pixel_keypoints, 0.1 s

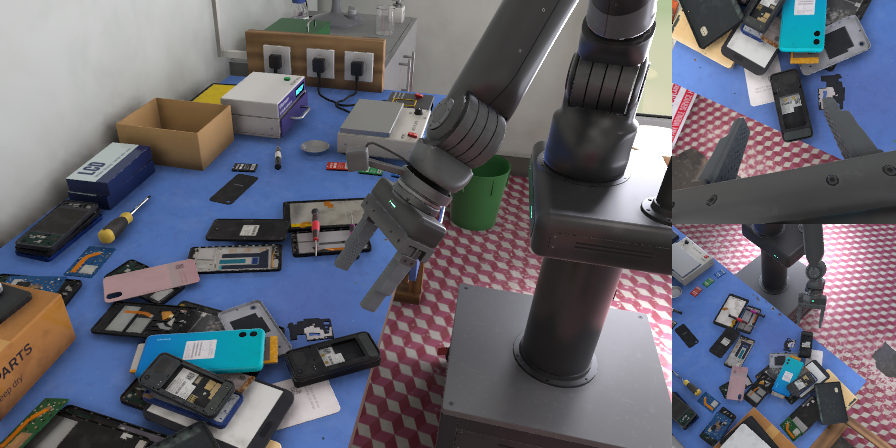R 28 70 708, -54 80 26, -35 -50 79, 78. Camera 582, 0 -84 -55

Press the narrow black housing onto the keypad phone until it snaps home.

done
